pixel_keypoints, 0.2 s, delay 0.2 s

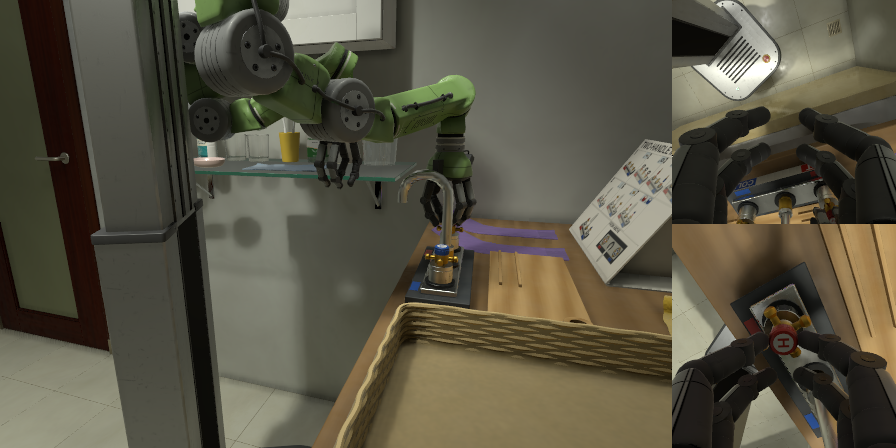R 241 -10 914, 2 97 26, 70 17 -69, 23, tips 18 -20 147, 18 19 148, -18 16 147, -18 -15 147. L 7 -101 974, 1 97 26, 64 -21 74, 24, tips 18 20 147, 18 -20 147, -18 -20 147, -18 20 147. Base. Camera 345, -1 -97 -26

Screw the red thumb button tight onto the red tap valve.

R607409516604489512605492519t500515495i500480491m500486494r500515493 L501356500509432503495436498t500500501i500500500m500500500r500500500 B500500500
